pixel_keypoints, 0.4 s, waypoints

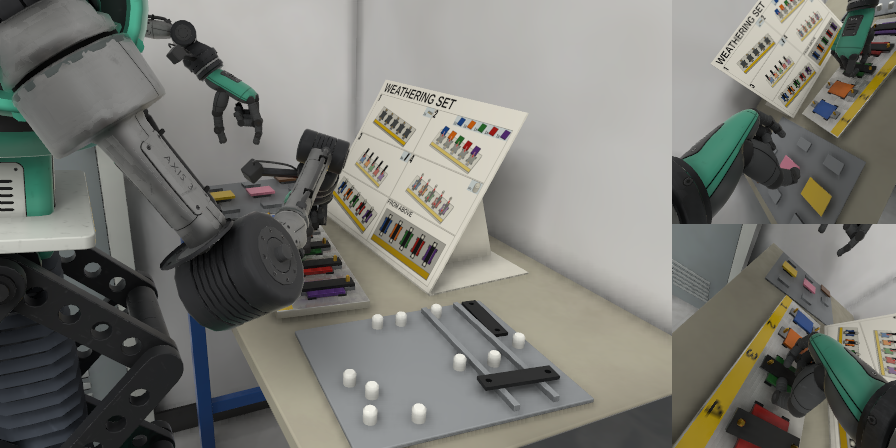R -63 44 1005, 0 94 35, -28 -34 90, 9, tips 18 30 106, 18 62 108, 7 45 63, -10 43 56, -22 42 51. L -196 -176 1192, 0 94 35, -99 -4 10, 35, tips 15 -12 124, 15 -81 126, 7 -43 74, -10 -40 66, -21 -39 60. Base. Camera 413, 0 -94 -35

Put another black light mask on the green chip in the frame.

R461438500465544498461533502t500497501i500504500m500500500r500500500l500500500 L400280500388369500418370500t500500500m500500500r500500499l500500500 B500500500
